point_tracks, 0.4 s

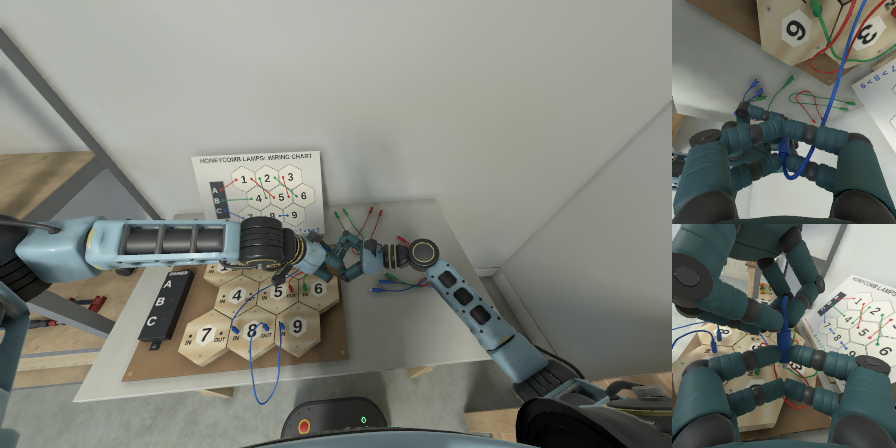R -12 86 577, -96 6 28, 7 -89 44, 5, tips 19 -10 108, 19 11 108, -19 5 106, -19 -5 106. L -18 83 549, 46 25 85, -62 -60 51, 0, tips 19 4 111, 19 -7 111, -19 -9 109, -19 9 109. Base. Head -5 48. Camera 671, 0 -67 -74
0: (377.4, 255.5, 0.544)
1: (329.9, 261.0, 0.572)
2: (330.7, 251.8, 0.583)
3: (0.019, -0.010, 0.108)
4: (0.019, 0.011, 0.108)
5: (-0.019, 0.005, 0.106)
6: (-0.019, -0.005, 0.106)
10: (298.3, 249.8, 0.447)
11: (325.3, 254.2, 0.554)
12: (330.2, 259.8, 0.544)
13: (0.019, 0.004, 0.111)
14: (0.019, -0.007, 0.111)
15: (-0.019, -0.009, 0.109)
16: (-0.019, 0.009, 0.109)
base: (0.000, 0.000, 0.000)
head: (-0.087, 0.837)

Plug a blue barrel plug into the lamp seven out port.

0: (377.2, 251.8, 0.546)
1: (330.3, 262.0, 0.570)
2: (330.3, 251.8, 0.583)
3: (0.019, -0.012, 0.108)
4: (0.019, 0.013, 0.108)
5: (-0.019, 0.007, 0.107)
6: (-0.019, -0.007, 0.107)
10: (298.2, 249.8, 0.447)
11: (325.2, 254.2, 0.554)
12: (330.1, 259.7, 0.544)
13: (0.019, -0.002, 0.105)
14: (0.019, 0.003, 0.103)
15: (-0.019, -0.002, 0.104)
16: (-0.019, 0.002, 0.104)
